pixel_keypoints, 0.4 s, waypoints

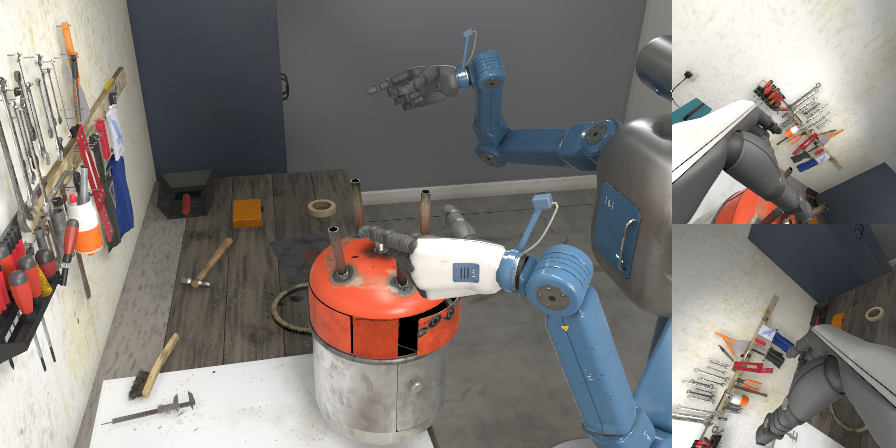R 140 -358 1771, -83 38 -41, -50 -16 85, 97, tips 21 -16 175, 22 143 178, 9 62 106, -14 57 94, -30 55 85. L 123 -2 1132, -36 -38 85, 93 -23 29, 97, tips 21 16 175, 22 -143 178, 9 -62 106, -14 -57 94, -31 -55 85. Camera 1218, -3 -88 -47

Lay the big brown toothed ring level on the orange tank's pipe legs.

R583285501561304503538304499t500505501i500497500m500500500r500500500l500500500 L609533497602482498545501498t500496501i500503500m500500500r500500500l501500500
